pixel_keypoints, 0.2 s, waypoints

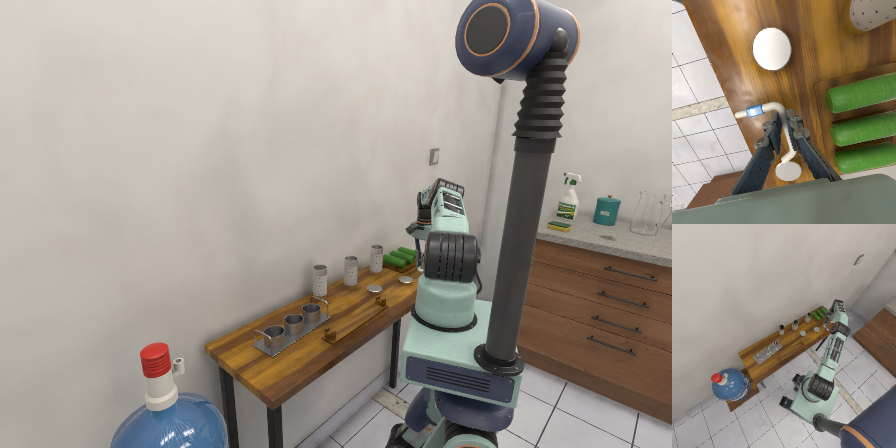R 362 171 1565, -1 96 30, -74 -20 64, 11. Base. Camera 684, 1 -95 -30

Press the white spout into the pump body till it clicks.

R585500485585542488580540482 B500500500
